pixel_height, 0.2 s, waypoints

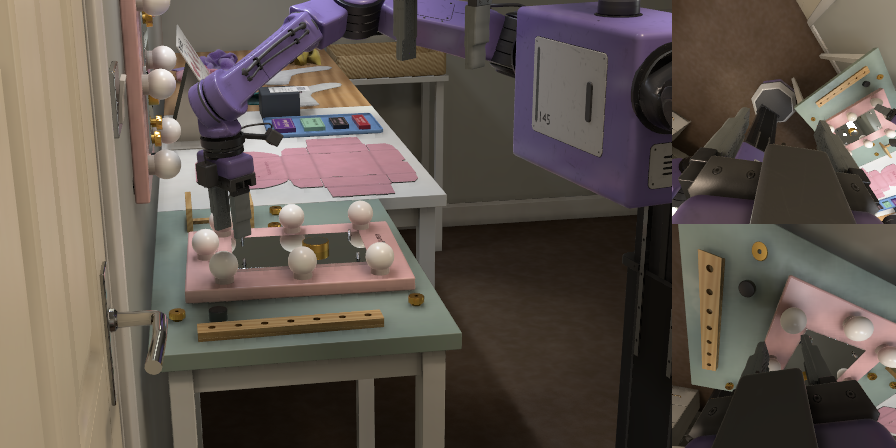R -178 535 1649, 5 100 4, -63 0 78, 47. L 122 208 1298, 0 100 0, -73 0 68, 94. Base. Camera 662, -1 31 95, 100 2 0

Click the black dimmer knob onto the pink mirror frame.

R219247112501500499500 L439053454 B500500500
